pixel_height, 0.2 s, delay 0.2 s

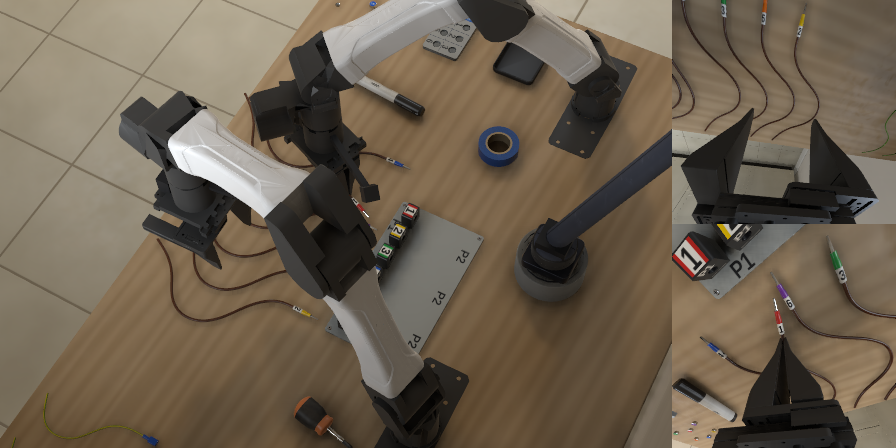R -74 1433 883, 1 100 -1, -79 0 -61, 2. L -228 1335 746, -2 100 -1, -48 -2 -88, 75. Camera 1451, -5 87 50, 100 6 0

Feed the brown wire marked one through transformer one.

R354189027500472501498
